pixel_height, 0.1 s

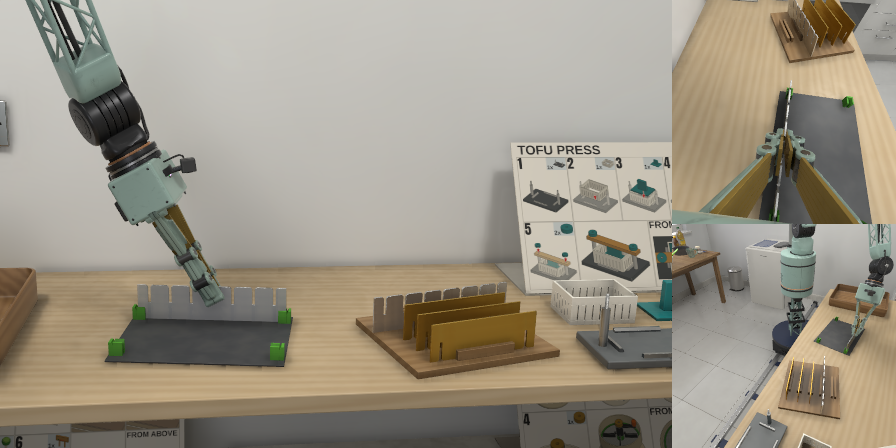R -199 495 1384, 48 88 -1, -2 0 -100, 2. Base. Camera 553, 1 26 97, 100 -2 0

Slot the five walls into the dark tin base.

R210290057500500500517 B500500500
